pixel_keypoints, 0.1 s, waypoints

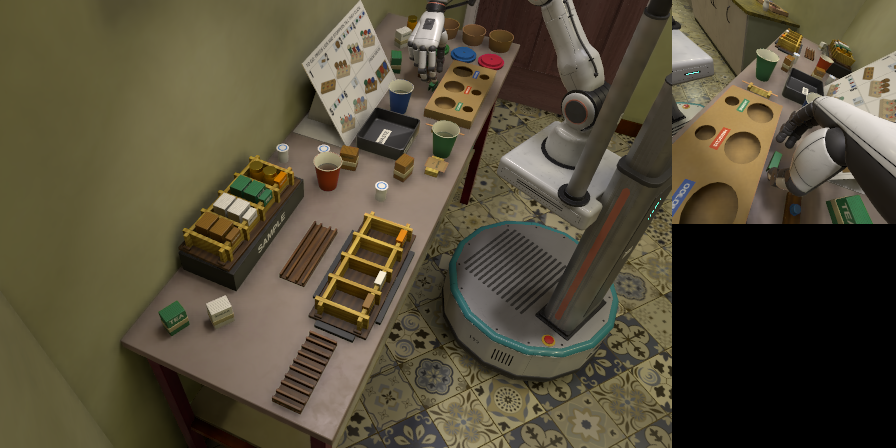R 340 -519 1973, 17 73 66, -51 64 -58, 49, tips 21 31 177, 34 101 178, 9 102 178, -14 58 94, -30 56 85. Base. Camera 1188, 1 -67 -75

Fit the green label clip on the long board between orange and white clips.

R595226502601267504592283501t500500500i500500500m500500500r500500500l500500500 B500500500
